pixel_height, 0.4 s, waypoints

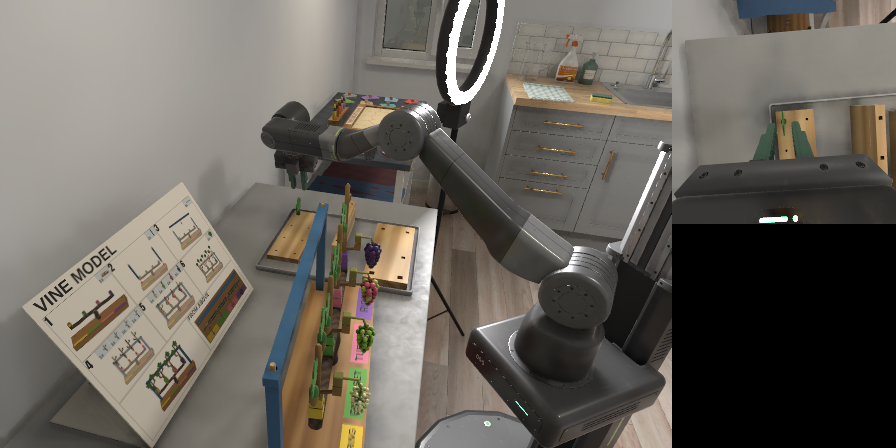R -84 571 1184, 7 96 29, 98 0 -22, 22. Base. Camera 692, 2 51 86, 100 -4 0

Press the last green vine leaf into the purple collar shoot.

R297189102501500500500 B500500500
